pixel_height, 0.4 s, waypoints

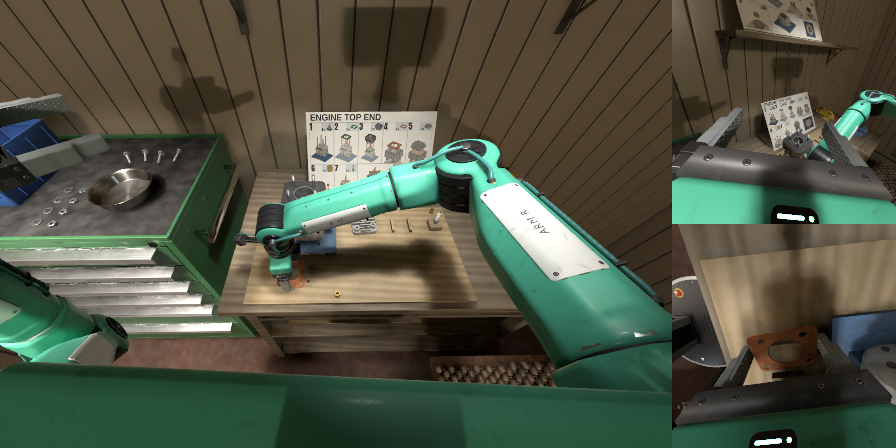R -133 605 331, -3 100 3, -10 -3 99, 88. L -334 160 299, 64 7 76, 76 10 -65, 110. Base. Head 2 50. Camera 641, 0 77 64, 100 0 0

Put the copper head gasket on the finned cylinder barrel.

R282249140499544491496 L073122481500500500500 B500500500
